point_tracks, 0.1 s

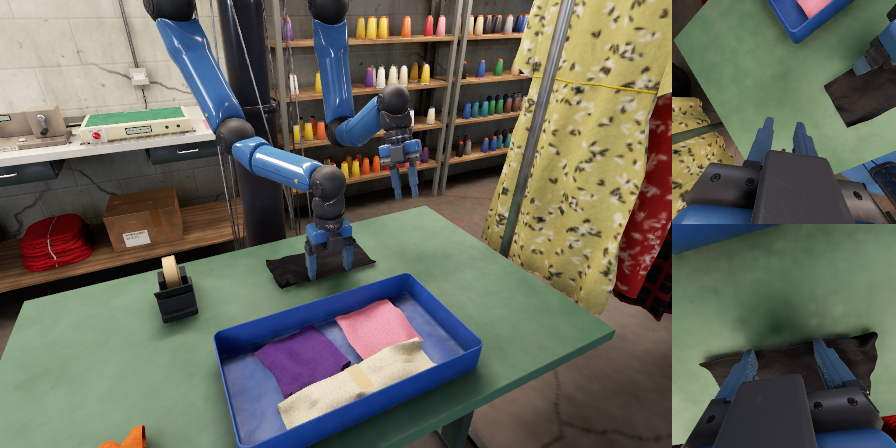R -15 108 889, 0 87 49, -92 20 -34, 80. L 174 -77 913, 17 97 15, -91 9 39, 30. Base. Camera 548, -1 -87 -49
0: (328.1, 224.6, 0.830)
1: (347.8, 263.2, 0.906)
2: (309.1, 273.1, 0.872)
10: (398.6, 142.7, 0.895)
11: (395.6, 193.1, 0.923)
12: (415.7, 190.5, 0.903)
base: (0.000, 0.000, 0.000)

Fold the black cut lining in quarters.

0: (328.2, 226.7, 0.833)
1: (347.8, 265.0, 0.909)
2: (309.3, 275.0, 0.875)
10: (398.6, 142.8, 0.894)
11: (395.5, 193.2, 0.923)
12: (415.6, 190.5, 0.903)
